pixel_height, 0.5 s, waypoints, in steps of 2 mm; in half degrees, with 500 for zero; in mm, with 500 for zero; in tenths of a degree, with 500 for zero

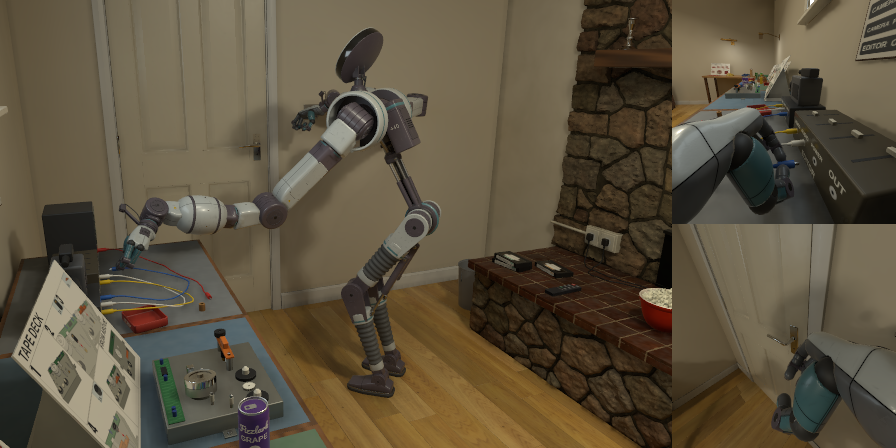R -188 333 2915, -34 82 -46, -79 1 61, 14, tips 24 35 133, 26 83 135, 9 55 93. L -682 632 1621, -44 78 -44, -47 21 86, 0, tips 24 -42 133, 27 -69 135, 9 -55 81. Base. Camera 1446, 0 28 96, 100 -1 0

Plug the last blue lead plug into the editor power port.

R299130557500500500500 L109271407499498501500t501497499i500503498m500500500
